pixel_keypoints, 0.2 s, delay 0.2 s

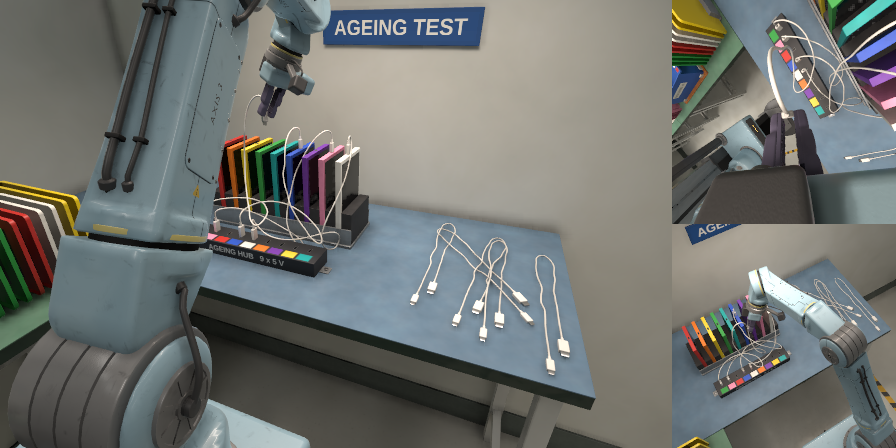R -140 -227 754, -42 79 44, 69 -3 72, 11. Camera 1271, 0 -89 -45

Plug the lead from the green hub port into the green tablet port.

R456254624430326635435325625
